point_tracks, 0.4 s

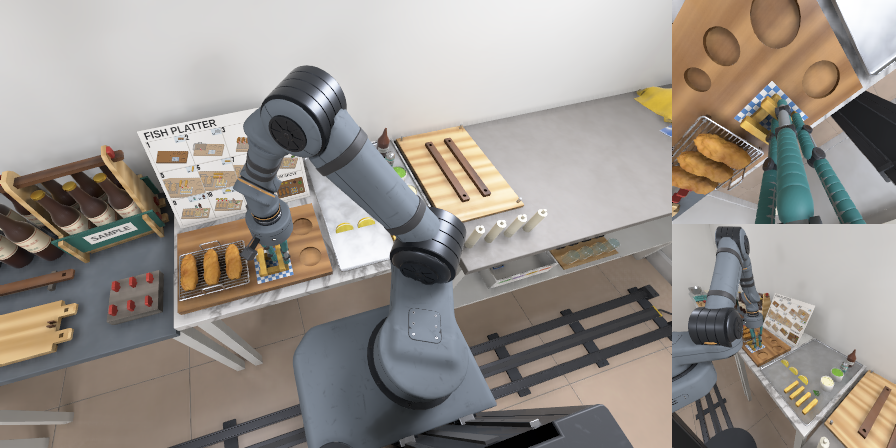R -151 87 834, 0 55 83, 96 -23 15, 25. Base. Camera 802, 0 -55 -84
0: (272.8, 231.5, 0.734)
1: (272.4, 256.4, 0.831)
2: (288.3, 252.4, 0.838)
base: (0.000, 0.000, 0.000)

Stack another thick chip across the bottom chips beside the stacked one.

0: (272.8, 232.1, 0.735)
1: (273.3, 256.6, 0.832)
2: (287.5, 252.9, 0.839)
